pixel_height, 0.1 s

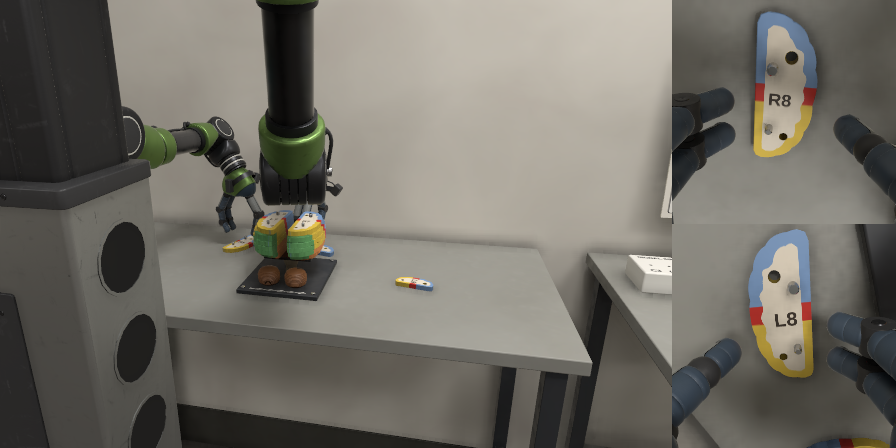R -60 401 1142, 0 100 -2, -46 -2 -89, 52, tips 0 -35 146, 12 34 147, -12 34 147. L -239 402 1168, -1 100 1, 87 1 -50, 60, tips 0 39 146, 12 -38 147, -12 -37 146. Base. Camera 452, 0 32 95, 100 0 0

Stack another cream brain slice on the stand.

R311230050500500500501t500500500i500500500m500501501 L241227050t500500500i500501500m500500500 B500500500
